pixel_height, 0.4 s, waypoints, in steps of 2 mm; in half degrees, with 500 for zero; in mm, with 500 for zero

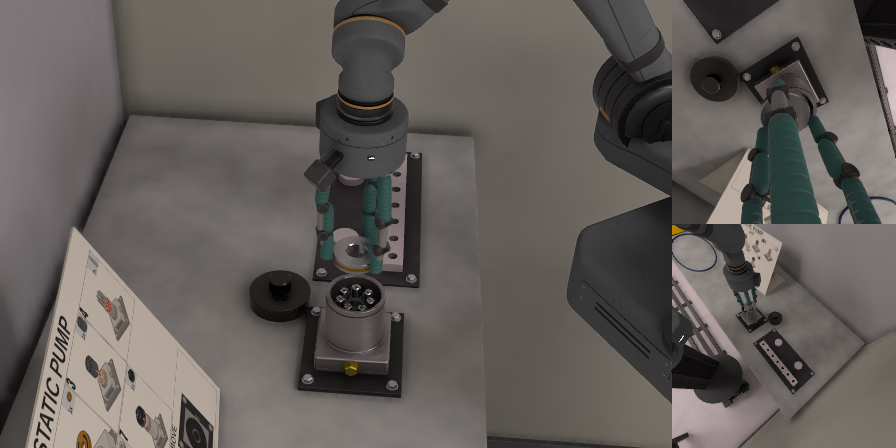R 52 874 1072, 0 100 0, 99 0 14, 58. Camera 1880, 2 62 79, 100 -3 0

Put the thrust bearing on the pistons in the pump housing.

R355273493499500500490
